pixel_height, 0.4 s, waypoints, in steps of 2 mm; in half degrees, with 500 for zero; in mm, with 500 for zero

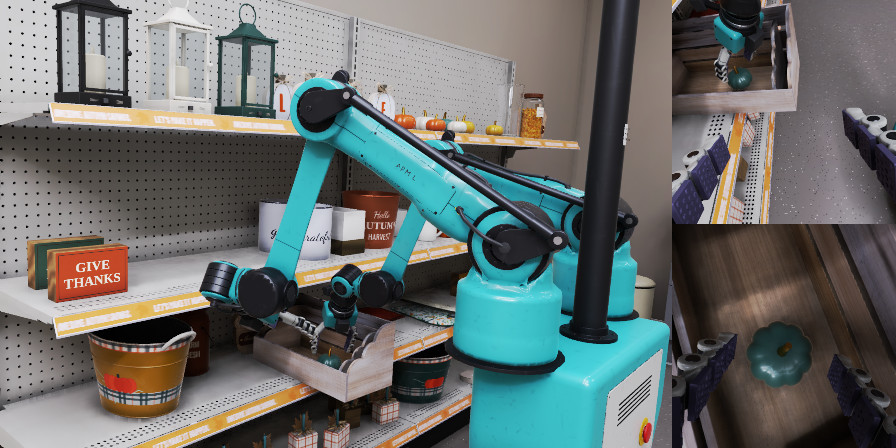R 12 559 1600, -13 85 51, 97 0 24, 80. L -76 401 1264, 47 53 71, 83 0 -55, 96. Camera 1103, 1 14 99, 100 -4 0

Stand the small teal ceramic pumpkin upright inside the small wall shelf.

R338313323502491500500 L291326351
